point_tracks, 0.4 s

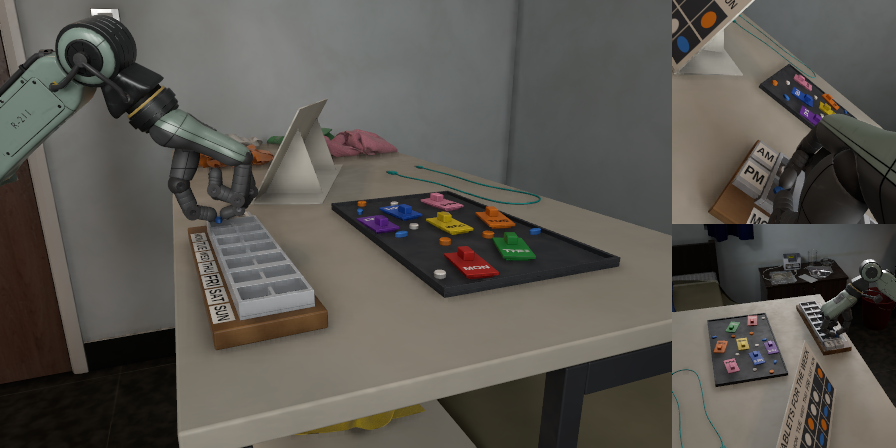R -163 -3 693, 3 96 29, 94 -12 32, 0, tips 22 42 129, 25 65 132, 8 54 76, -13 52 67. Base. Camera 230, -3 -96 -29
0: (211.9, 135.5, 0.658)
1: (213.2, 221.5, 0.690)
2: (227.5, 219.7, 0.697)
3: (0.022, 0.042, 0.129)
4: (0.025, 0.065, 0.132)
5: (0.008, 0.054, 0.076)
6: (-0.013, 0.052, 0.067)
base: (0.000, 0.000, 0.000)

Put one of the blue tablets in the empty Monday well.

0: (213.3, 137.6, 0.660)
1: (214.5, 223.2, 0.692)
2: (228.8, 221.5, 0.698)
3: (0.022, 0.041, 0.129)
4: (0.025, 0.066, 0.132)
5: (0.008, 0.053, 0.076)
base: (0.000, 0.000, -0.001)
